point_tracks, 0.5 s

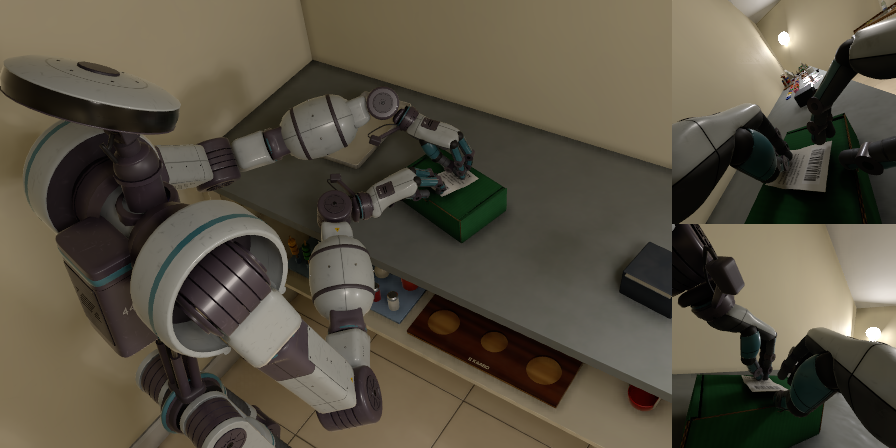R 226 -85 1801, 75 7 66, 61 -48 -64, 20, tips 21 38 153, 30 78 154, 6 78 154. L 302 -131 1846, 49 71 50, -77 8 64, 0, tips 21 -57 150, 30 -68 156, 6 -64 154. Base. Camera 2215, -15 -69 -71
0: (393.9, 182.8, 1.722)
1: (422.7, 192.2, 1.814)
2: (434.0, 183.9, 1.789)
3: (0.021, 0.038, 0.153)
4: (0.030, 0.078, 0.154)
5: (0.006, 0.078, 0.154)
10: (436.6, 132.8, 1.785)
11: (453.4, 170.7, 1.852)
12: (460.4, 169.7, 1.840)
13: (0.021, -0.057, 0.150)
14: (0.030, -0.068, 0.156)
15: (0.006, -0.064, 0.154)
base: (0.000, 0.000, 0.000)

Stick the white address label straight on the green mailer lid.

0: (398.9, 182.7, 1.731)
1: (427.2, 192.1, 1.824)
2: (438.6, 183.8, 1.798)
4: (0.030, 0.079, 0.154)
5: (0.006, 0.079, 0.154)
10: (437.3, 135.6, 1.792)
11: (453.7, 173.3, 1.859)
12: (460.8, 172.4, 1.846)
13: (0.022, -0.058, 0.151)
14: (0.029, -0.058, 0.152)
15: (0.006, -0.061, 0.153)
